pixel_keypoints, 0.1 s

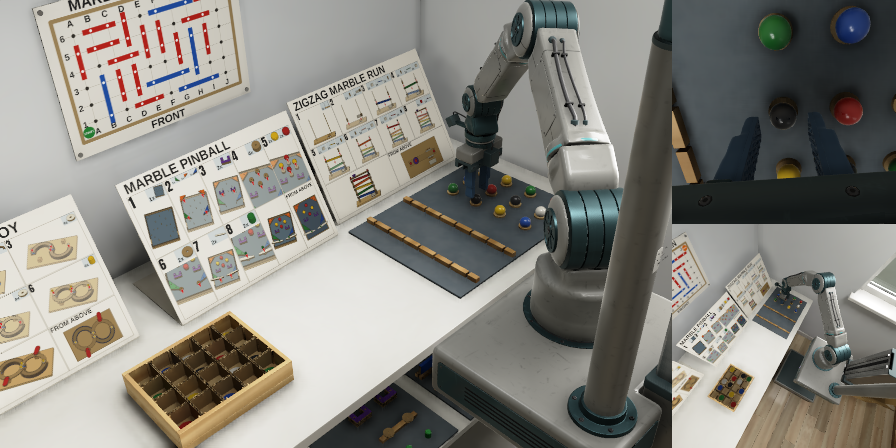R 328 -84 1736, 5 82 56, 74 -41 53, 38. Base. Camera 1741, -6 -82 -57

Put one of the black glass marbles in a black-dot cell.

R641387505630461505646447505 B500500500
